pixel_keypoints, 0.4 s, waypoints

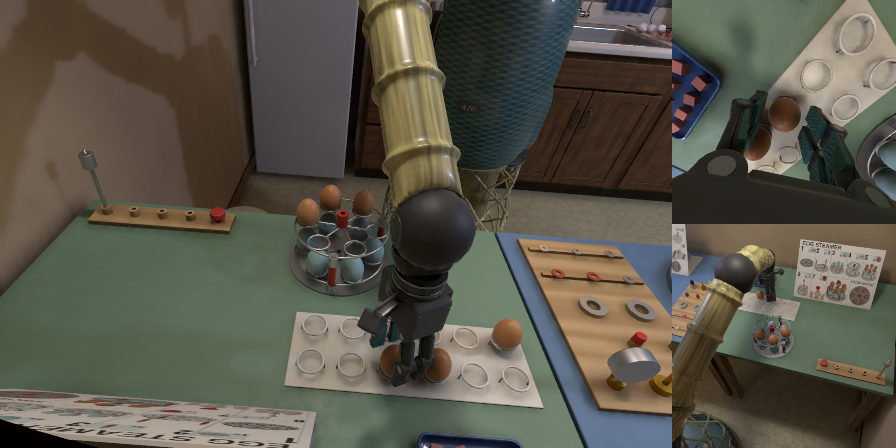R 89 184 552, -6 78 62, -38 -59 71, 53. Base. Camera 541, 6 -78 -62

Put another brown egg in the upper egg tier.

R573618520571731518547667517 B500500500
